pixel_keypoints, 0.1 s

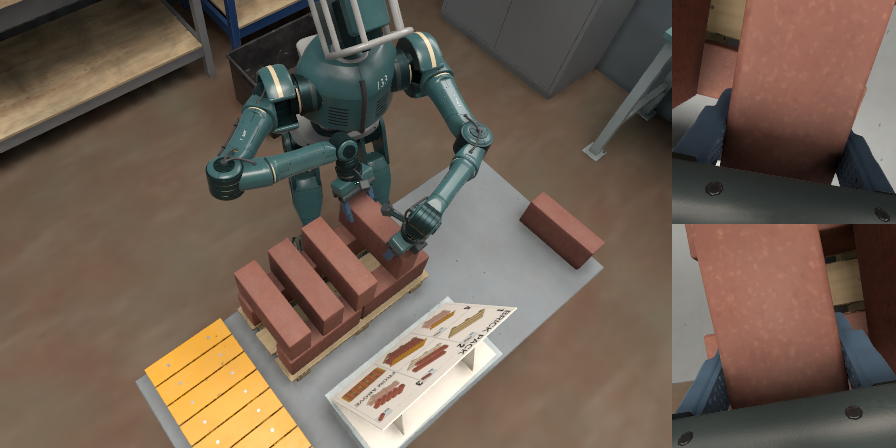R 67 -38 1448, 24 75 62, -76 54 -36, 67. L 165 63 1393, -18 35 92, 76 -55 36, 67. Base. Camera 1536, 4 -50 -86

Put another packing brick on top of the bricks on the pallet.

R514423498534463496513486499 L576507495573519495551543497 B498489475
